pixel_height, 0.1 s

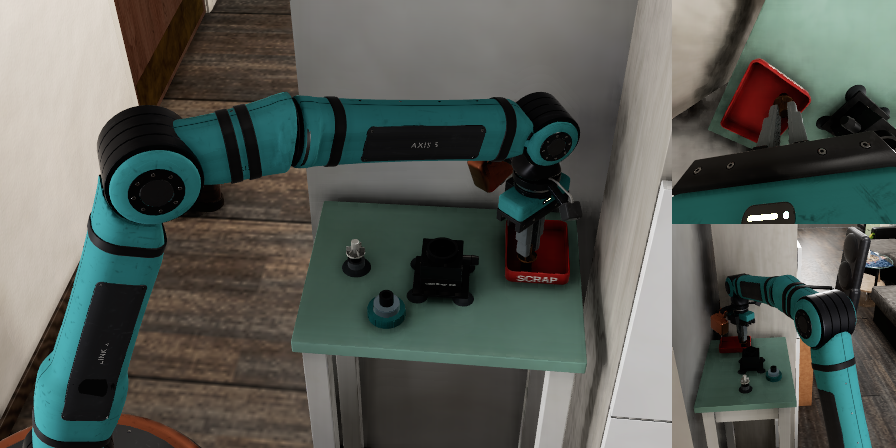R 247 1009 1069, 0 100 0, -77 0 -64, 11. Camera 1065, -4 66 75, 100 6 0

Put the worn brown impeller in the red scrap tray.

R527244056500500500523
